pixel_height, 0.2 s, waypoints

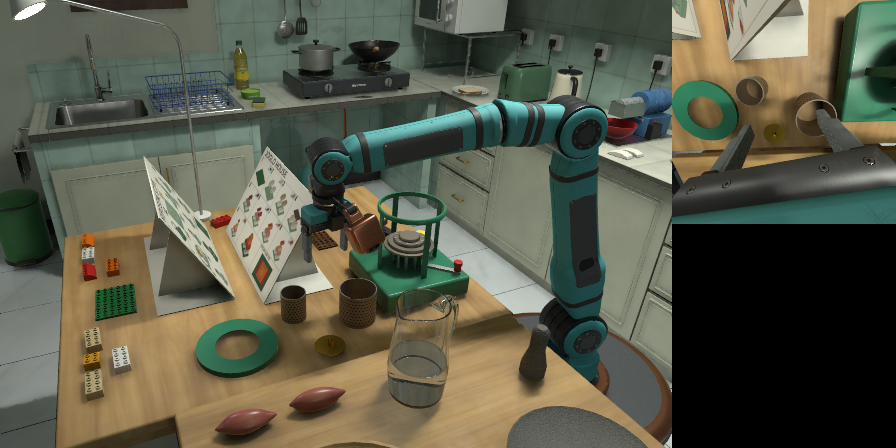R -19 624 1048, -3 100 5, 83 0 55, 88. Base. Camera 811, 0 47 88, 100 -1 0

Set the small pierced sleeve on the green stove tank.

R298261154495504497500 B500500500
